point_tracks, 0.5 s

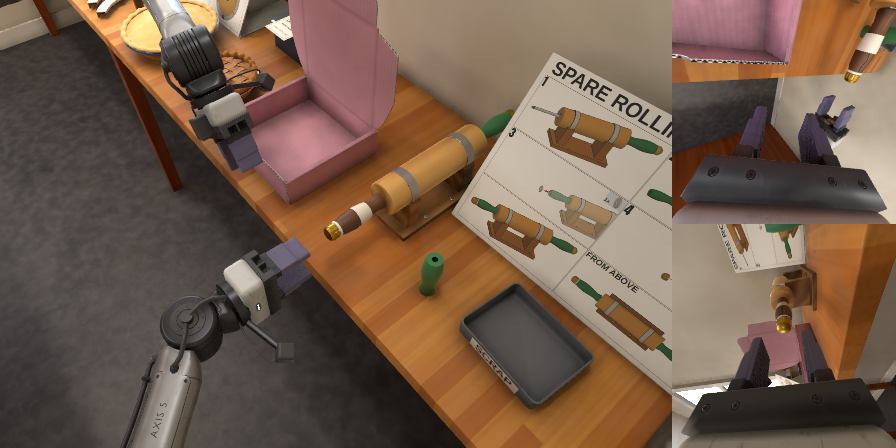R -57 54 709, 77 -50 39, 0 62 78, 42. L -150 -104 786, 37 85 38, 51 16 -85, 42. Base. Camera 683, -2 -60 -80
0: (226.1, 306.2, 0.662)
1: (294.8, 247.9, 0.685)
2: (297.6, 271.3, 0.733)
10: (208.2, 89.0, 0.740)
11: (249.7, 159.9, 0.760)
12: (236.6, 158.2, 0.812)
base: (0.000, 0.000, 0.000)

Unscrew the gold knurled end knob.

0: (224.1, 303.3, 0.671)
1: (291.9, 245.4, 0.690)
2: (295.5, 268.1, 0.739)
10: (208.5, 89.2, 0.740)
11: (250.1, 160.1, 0.759)
12: (237.0, 158.4, 0.811)
